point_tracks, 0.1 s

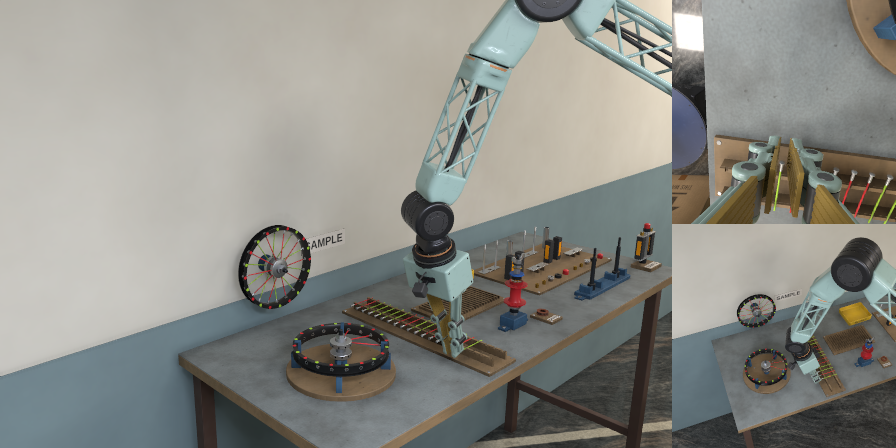R 262 270 1509, 23 85 47, -68 -20 71, 10. Base. Camera 733, 0 -96 -28
0: (443.0, 300.5, 1.453)
1: (456.8, 345.4, 1.498)
2: (446.1, 341.0, 1.520)
base: (0.000, 0.000, 0.000)

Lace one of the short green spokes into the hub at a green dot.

0: (443.6, 305.2, 1.459)
1: (457.3, 349.8, 1.504)
2: (446.7, 345.4, 1.525)
